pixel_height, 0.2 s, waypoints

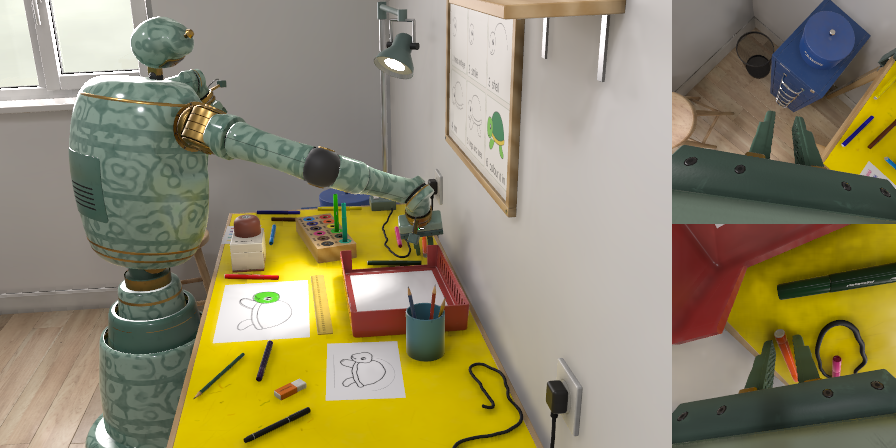R 206 752 1817, 15 90 41, -99 13 9, 23. L -386 535 2410, 45 85 27, 52 0 -86, 23. Base. Camera 769, -2 35 94, 100 4 0

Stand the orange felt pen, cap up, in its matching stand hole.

R424248017500500500500 L228130234 B500500500
